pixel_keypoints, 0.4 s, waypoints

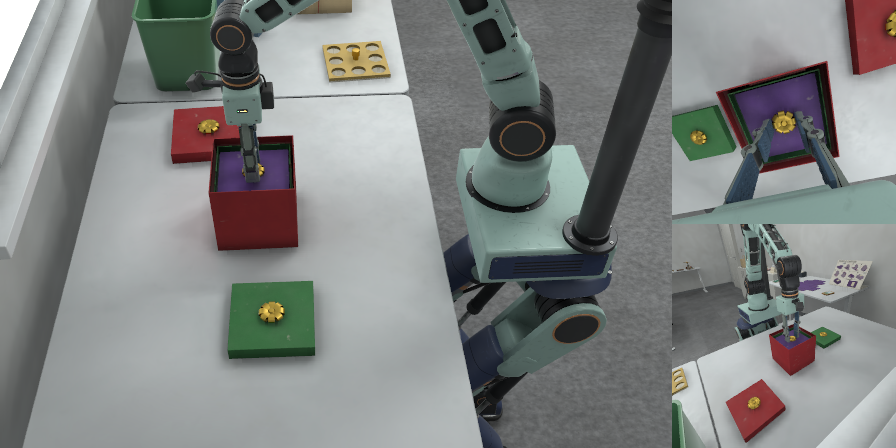R -153 -112 1388, 2 71 71, -7 -71 70, 39. Base. Camera 1857, 0 -70 -71

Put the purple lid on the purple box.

R409328500416426498416390502
